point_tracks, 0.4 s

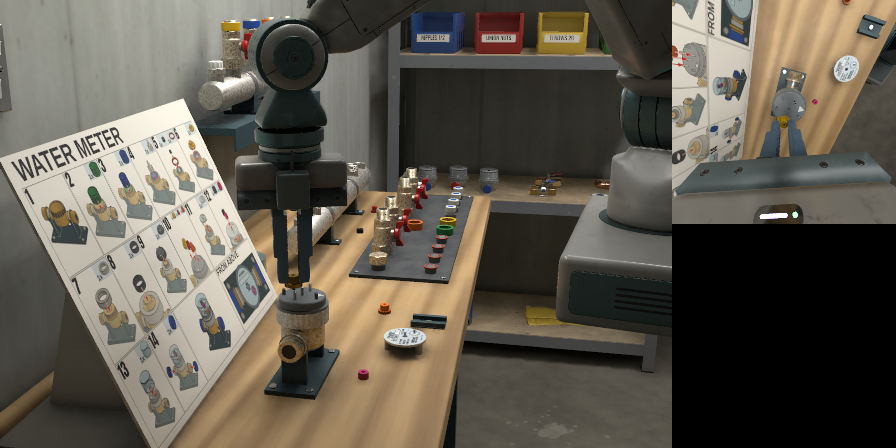R -45 49 848, 1 96 27, 99 -4 11, 11. Camera 401, -1 -96 -27
0: (289.2, 157.4, 0.816)
1: (277.9, 269.6, 0.847)
2: (306.9, 268.2, 0.850)

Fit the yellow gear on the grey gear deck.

0: (290.3, 162.9, 0.819)
1: (279.6, 274.5, 0.850)
2: (307.3, 273.1, 0.853)
